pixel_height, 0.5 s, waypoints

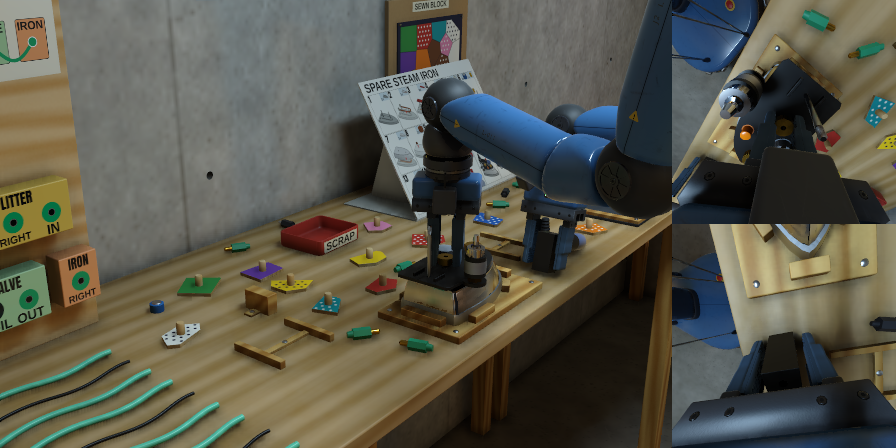R 341 513 1284, -15 97 -18, -77 -1 64, 46. L 153 441 1124, 0 100 0, -97 0 23, 22. Base. Camera 536, -1 33 95, 100 2 0

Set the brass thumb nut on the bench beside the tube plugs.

R543258024 L445253097500432500494 B500500500
